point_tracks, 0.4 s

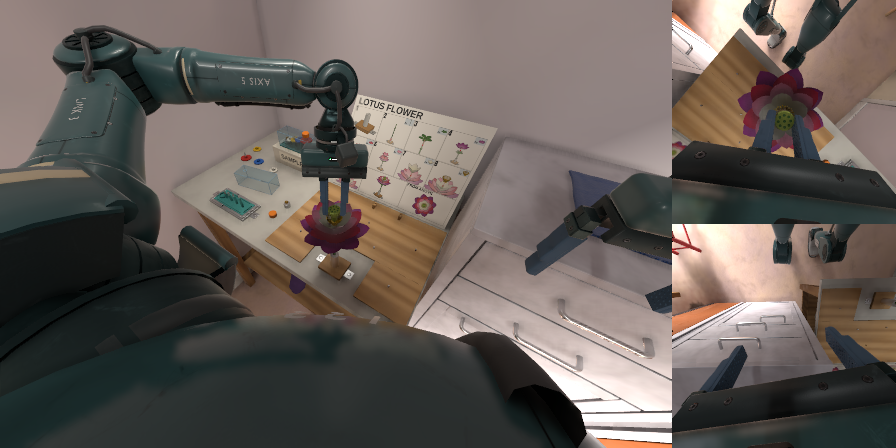R 296 64 254, 0 65 76, -93 -29 24, 110. L -3 -32 447, -2 83 56, -100 -4 2, 24. Base. Head 34 49. Camera 536, 0 -65 -76
0: (742.4, 203.9, 0.163)
1: (670.4, 300.8, 0.238)
2: (530.9, 260.9, 0.270)
10: (334.1, 145.9, 0.380)
11: (322.3, 206.9, 0.448)
12: (344.3, 207.6, 0.447)
base: (0.000, 0.000, 0.000)
head: (0.587, 0.857)

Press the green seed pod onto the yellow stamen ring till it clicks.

0: (741.6, 203.6, 0.163)
1: (670.0, 300.6, 0.238)
2: (530.7, 260.7, 0.270)
10: (334.6, 151.2, 0.388)
11: (328.8, 210.5, 0.456)
12: (338.8, 210.8, 0.455)
